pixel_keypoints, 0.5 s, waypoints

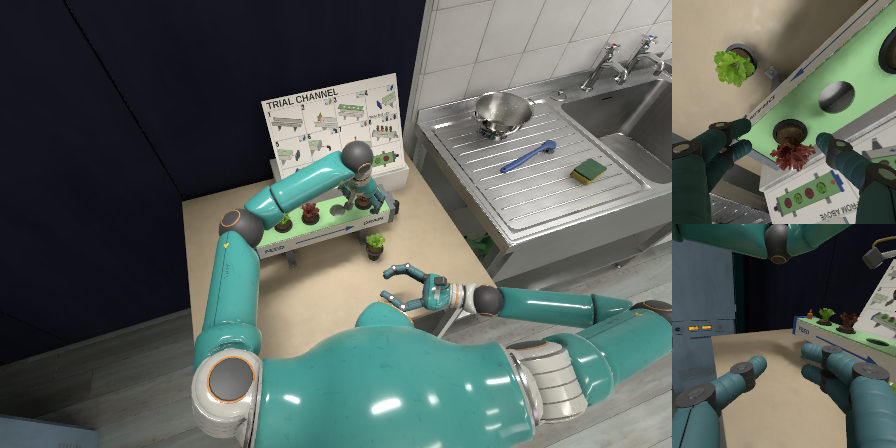R 132 153 845, -97 -13 19, 20 -87 45, 34, tips 0 -26 145, 12 25 146, -12 25 147. L 74 -64 963, 11 36 93, -88 -40 26, 63, tips 0 41 145, 12 -40 147, -12 -40 147. Base. Camera 933, -2 -59 -81

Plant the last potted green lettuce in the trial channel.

R600601500549602503552576499t500500499i500499500m500500500 L524500509521508513544537493t500500500i500500500m500500500 B500500500
